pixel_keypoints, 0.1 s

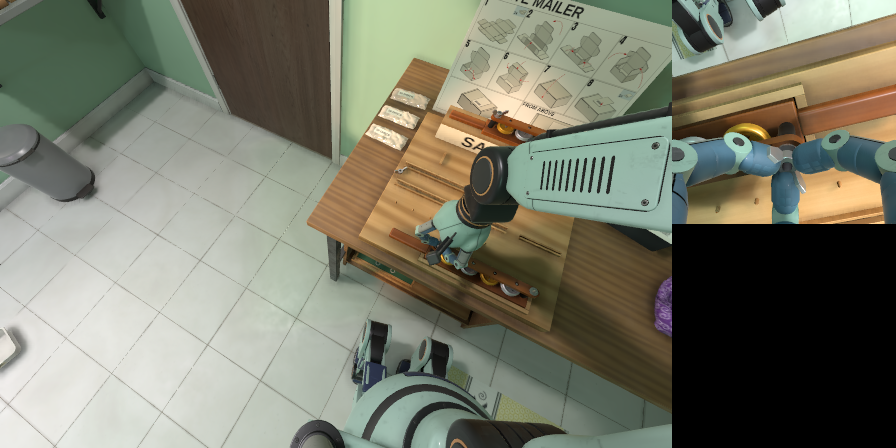R 218 44 571, 0 41 91, -27 -88 40, 8, tips 0 -11 132, 12 8 133, -8 6 132. Base. Camera 615, 0 -41 -91

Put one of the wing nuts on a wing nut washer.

R628496498603538501603525496t500504497i490495493m506497496 B500500500
